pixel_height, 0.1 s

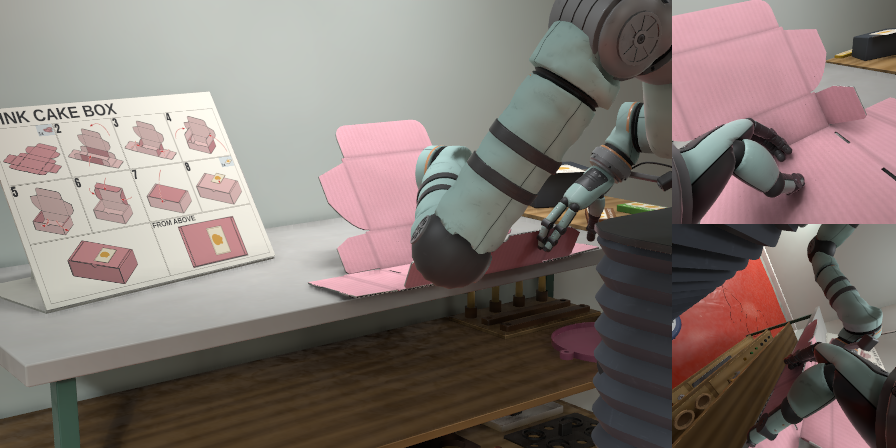R 350 341 1551, -20 93 29, -82 0 -57, 81, tips 13 -11 103, 18 89 104, 6 89 106. L 181 367 1587, 42 87 27, 56 -1 -83, 27, tips 13 -19 104, 18 -59 106, 4 -57 103. Base. Camera 385, 0 20 98, 100 2 0

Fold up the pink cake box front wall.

R557232051484501489500t500501500i500500500m496501499 L455258009498500499503t500500500i500500500m497494505 B500500500
